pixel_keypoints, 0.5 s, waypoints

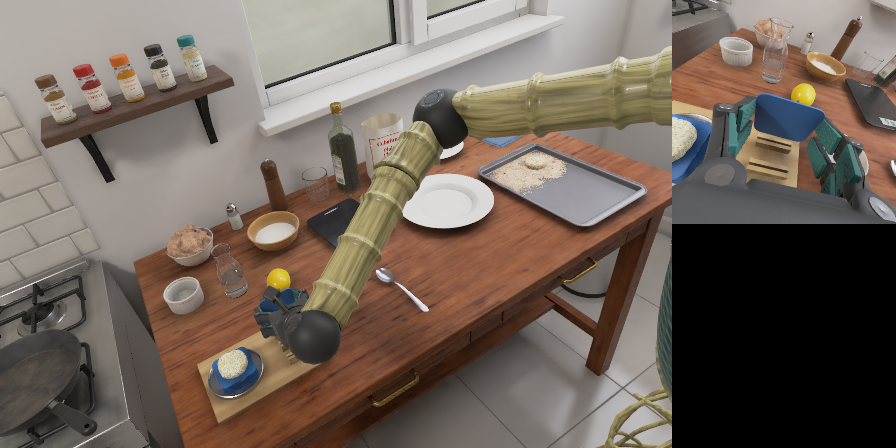R -115 180 930, -35 0 94, 86 -41 31, 75. Base. Camera 1632, -16 -79 -60

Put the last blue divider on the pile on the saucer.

R414617480399663474438631472 B500500500
